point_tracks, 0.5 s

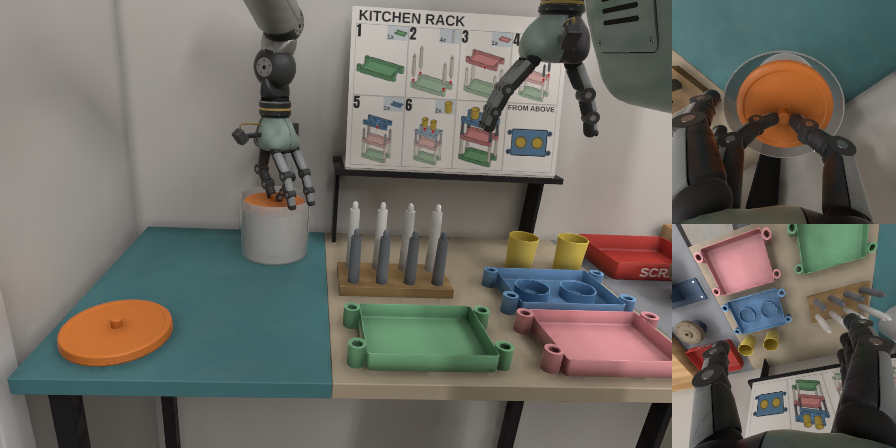R 302 -151 694, -5 94 35, -99 -9 10, 126, tips 0 -75 145, 23 74 147, 0 74 147, -23 74 147. L -119 -64 921, -4 94 33, -71 -26 66, 10, tips 0 15 144, 23 -77 145, 0 -13 146, -23 -78 145. Base. Camera 400, 5 -93 -35
0: (555.2, 34.8, 0.652)
1: (589.0, 125.2, 0.686)
2: (487.4, 118.1, 0.702)
3: (0.000, -0.075, 0.145)
4: (0.023, 0.074, 0.147)
5: (0.000, 0.074, 0.147)
6: (-0.023, 0.074, 0.147)
10: (274.3, 129.5, 0.882)
11: (269.9, 189.3, 0.931)
12: (279.3, 192.4, 0.911)
13: (0.000, 0.015, 0.144)
14: (0.023, -0.077, 0.145)
15: (0.000, -0.013, 0.146)
16: (-0.023, -0.078, 0.145)
base: (0.000, 0.000, 0.000)

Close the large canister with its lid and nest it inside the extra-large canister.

0: (555.2, 34.8, 0.652)
1: (589.1, 125.1, 0.686)
2: (487.4, 118.1, 0.702)
10: (274.6, 133.3, 0.884)
11: (271.8, 193.3, 0.929)
12: (278.1, 195.4, 0.916)
13: (0.000, 0.005, 0.141)
14: (0.023, -0.078, 0.145)
15: (0.000, 0.002, 0.140)
16: (-0.023, -0.079, 0.145)
